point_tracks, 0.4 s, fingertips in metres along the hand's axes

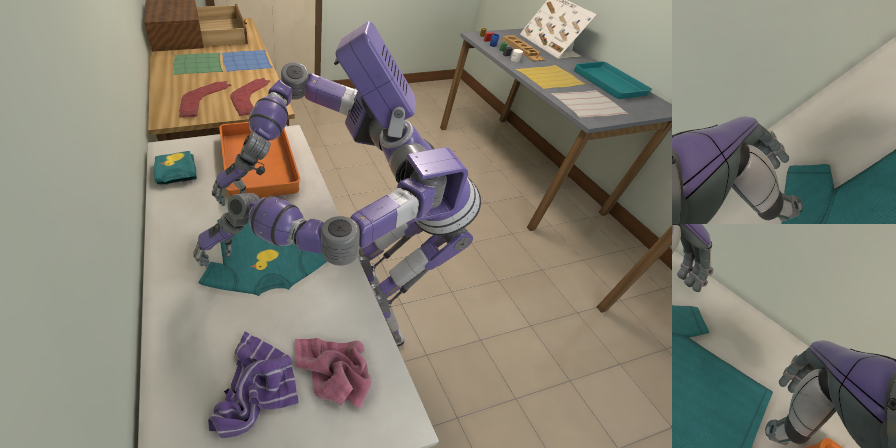R -356 -83 1371, -5 70 71, -96 17 -23, 46, tips 15 16 124, 21 77 125, 4 77 125, -12 78 122. L -360 94 1205, -5 70 71, 96 -17 23, 46, tips 15 -16 124, 21 -77 125, 4 -77 125, -12 -78 122. Base. Camera 1034, 5 -70 -71
0: (225.8, 171.1, 1.285)
1: (240.8, 197.4, 1.379)
2: (221.1, 200.3, 1.364)
3 thumb: (0.015, 0.016, 0.124)
4 index: (0.021, 0.077, 0.125)
5 middle: (0.004, 0.077, 0.125)
6 ring: (-0.012, 0.078, 0.122)
10: (208.4, 226.7, 1.119)
11: (226.7, 252.4, 1.212)
12: (204.1, 256.4, 1.197)
13 thumb: (0.015, -0.016, 0.124)
14 index: (0.021, -0.077, 0.125)
15 middle: (0.004, -0.077, 0.125)
16 ring: (-0.012, -0.078, 0.122)
base: (0.000, 0.000, 0.000)

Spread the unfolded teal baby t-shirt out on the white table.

0: (222.5, 187.3, 1.312)
1: (237.2, 212.1, 1.405)
2: (217.9, 215.1, 1.389)
10: (203.9, 242.6, 1.143)
11: (222.1, 266.6, 1.236)
12: (199.9, 270.7, 1.221)
